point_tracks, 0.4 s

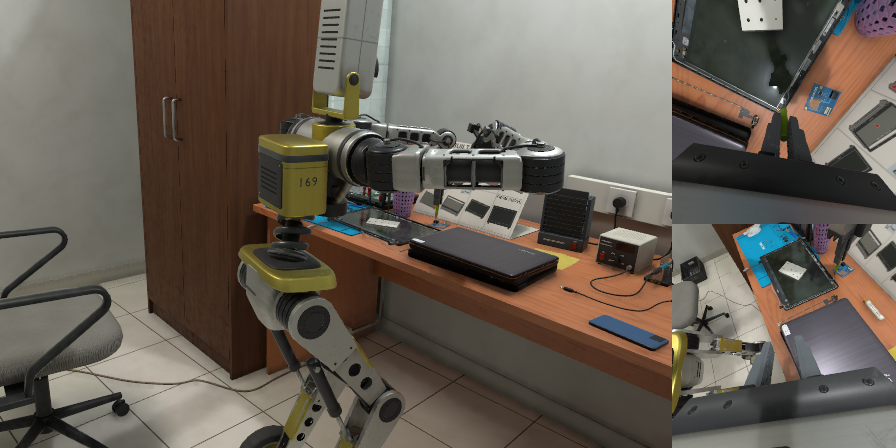R 310 -108 1515, -38 48 79, 87 -11 48, 30. L 340 -77 1898, -6 95 30, 52 -23 82, 10. Base. Camera 1320, 4 -96 -29
0: (477.5, 156.6, 1.421)
1: (444.2, 183.3, 1.503)
2: (458.6, 181.9, 1.527)
10: (441.1, 164.7, 1.861)
11: (438.6, 199.2, 1.910)
12: (435.2, 200.9, 1.885)
base: (0.000, 0.000, 0.000)

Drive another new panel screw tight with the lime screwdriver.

0: (477.6, 156.7, 1.421)
1: (444.3, 183.3, 1.504)
2: (458.7, 182.0, 1.528)
10: (441.0, 165.3, 1.862)
11: (439.8, 200.8, 1.899)
12: (433.9, 200.5, 1.898)
